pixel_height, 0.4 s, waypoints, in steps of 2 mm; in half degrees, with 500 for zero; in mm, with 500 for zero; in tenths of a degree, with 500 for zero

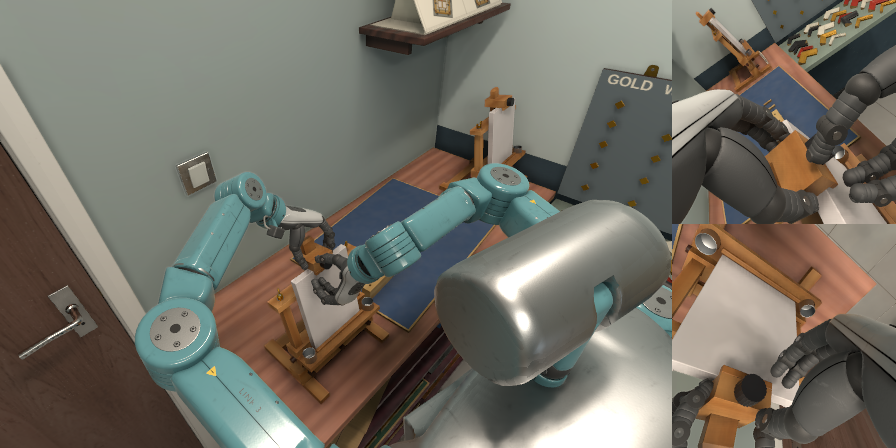R -64 580 551, -68 25 69, -8 91 -41, 33, tips 15 23 124, 24 71 125, 6 70 125. L -76 580 598, 15 98 -15, -71 0 -70, 48, tips 16 -15 124, 24 -78 125, 6 -78 126. Base. Camera 1696, -4 64 77, 100 6 0

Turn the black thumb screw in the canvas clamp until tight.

R328264559505503504501t501499500i500500500m500500499 L314254558500500500485t503465490i499518496m500517496 B500500500
